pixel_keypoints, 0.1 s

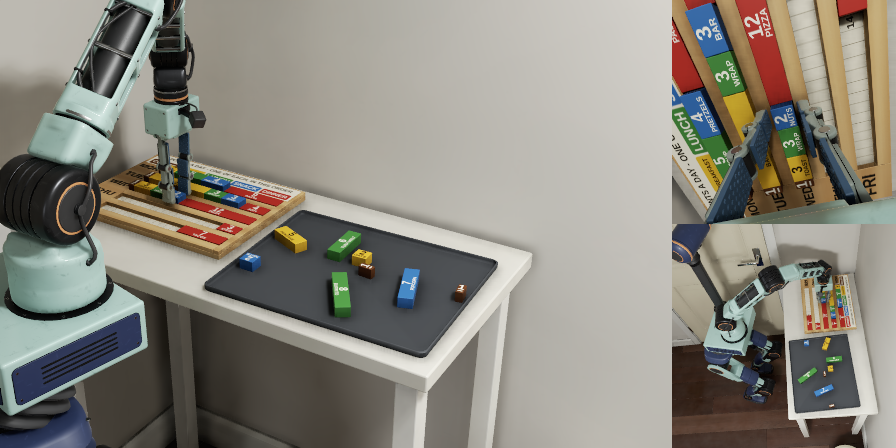R -311 -70 1863, -2 89 46, -51 38 -77, 35. Base. Camera 845, 1 -89 -46

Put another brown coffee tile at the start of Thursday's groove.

R337350497350429497332443497 B500500500
